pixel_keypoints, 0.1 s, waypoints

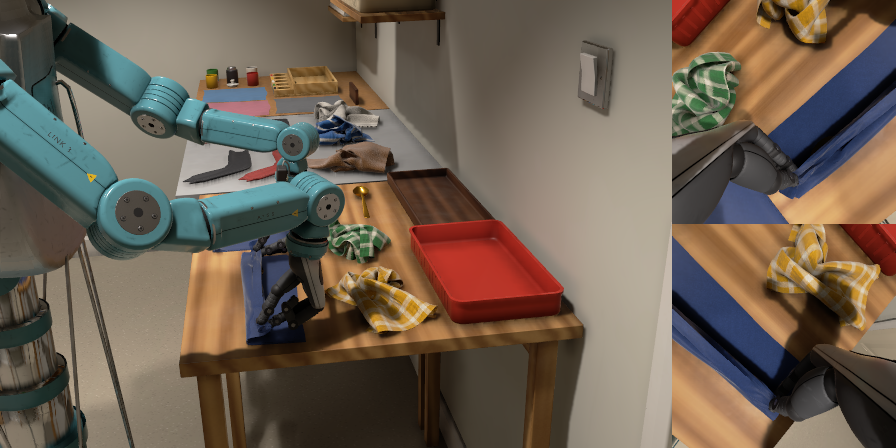R -106 155 1191, -73 66 15, 67 66 34, 0, tips 15 37 125, 17 51 126, 6 45 63. L -143 48 1465, -74 66 16, -66 -66 -36, 0, tips 15 -39 125, 21 -50 126, 5 -48 125. Base. Camera 603, -3 -93 -37

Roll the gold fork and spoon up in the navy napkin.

R487571500427638500438652501t500491500i498513500m500498507 L471475500422529499431541501t500507499i499488500m499486501 B500500500
